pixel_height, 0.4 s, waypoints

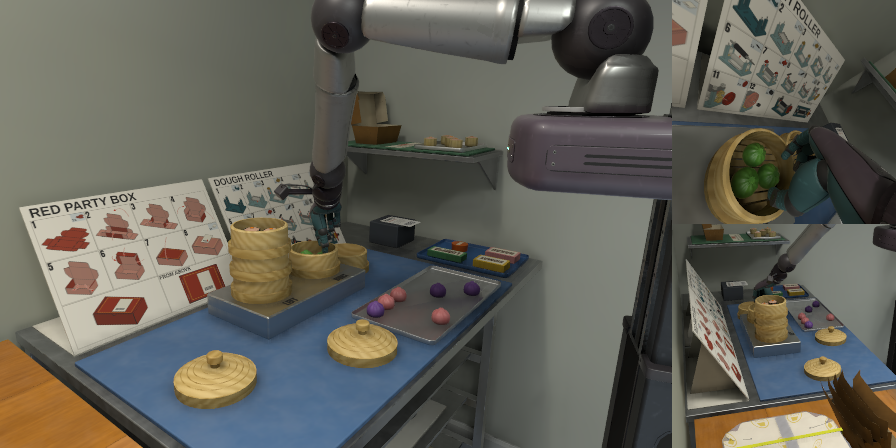R -30 351 1105, 11 99 5, -19 -3 98, 28, tips 15 17 124, 15 76 126, 6 44 72, -10 40 63, -22 40 56. Base. Camera 471, 0 26 97, 100 -1 0

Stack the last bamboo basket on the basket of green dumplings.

R335222157495472505501t500499500i500500500m500500502r500500503l500500502 B499500500
